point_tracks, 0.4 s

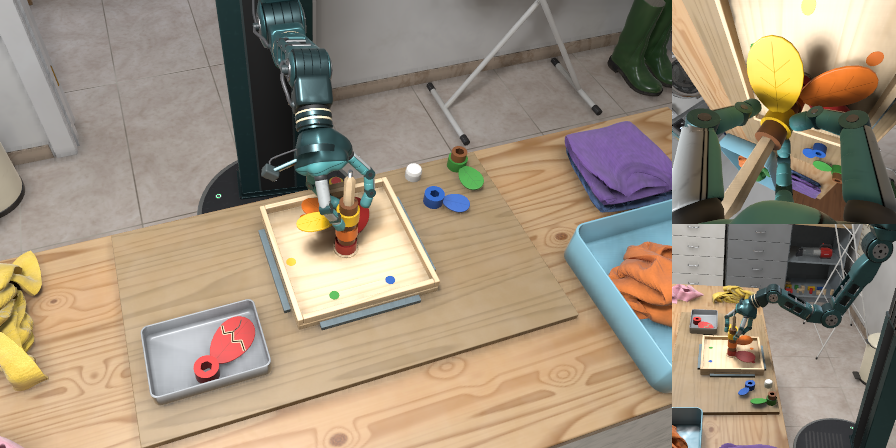R 14 -25 1079, 32 79 52, 23 -60 77, 45, tips 0 -39 152, 14 8 137, -33 19 152. Camera 966, 3 -62 -78
0: (319.9, 148.9, 1.017)
1: (338.8, 219.5, 1.054)
2: (347.0, 197.6, 1.104)
3: (0.000, -0.039, 0.152)
4: (0.014, 0.008, 0.137)
5: (-0.033, 0.019, 0.152)

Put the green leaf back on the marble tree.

0: (308.6, 128.3, 1.003)
1: (328.2, 200.6, 1.040)
2: (337.0, 179.4, 1.090)
3: (0.000, -0.034, 0.145)
4: (0.024, 0.014, 0.135)
5: (-0.030, 0.017, 0.145)
